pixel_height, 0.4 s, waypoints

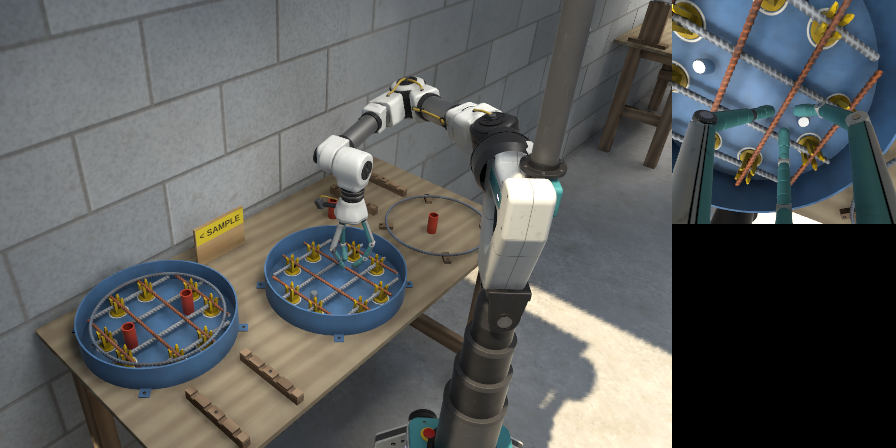R 67 1020 1280, 0 100 0, 68 0 73, 27, tips 0 -20 199, 18 10 200, -17 10 199. Base. Camera 1073, 2 57 82, 100 -4 0

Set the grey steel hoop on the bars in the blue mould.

R348242117501500499501t500500500i499500500m500500500 B500500500
